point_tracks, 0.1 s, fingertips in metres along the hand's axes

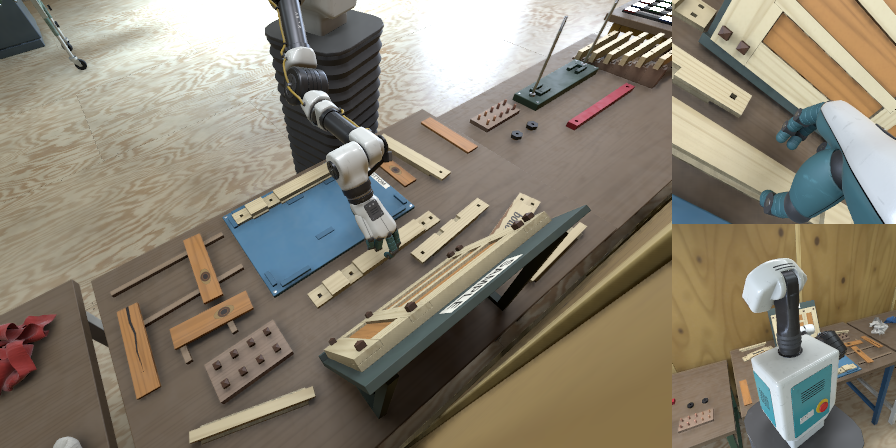R 109 45 816, 6 61 79, 60 61 -52, 54, tips 15 12 124, 24 81 126, 7 81 125, -10 40 66, -21 39 60. Base. Camera 1560, -6 -61 -79
0: (381.4, 209.8, 0.721)
1: (369.3, 231.9, 0.835)
2: (389.4, 251.0, 0.797)
3 thumb: (0.015, 0.012, 0.124)
4 index: (0.024, 0.081, 0.126)
5 middle: (0.007, 0.081, 0.125)
6 ring: (-0.010, 0.040, 0.066)
7 little: (-0.021, 0.039, 0.060)
base: (0.000, 0.000, 0.000)

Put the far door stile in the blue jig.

0: (381.2, 212.4, 0.728)
1: (369.2, 234.0, 0.841)
2: (389.0, 252.9, 0.803)
4 index: (0.024, 0.082, 0.126)
5 middle: (0.007, 0.082, 0.125)
7 little: (-0.021, 0.039, 0.059)
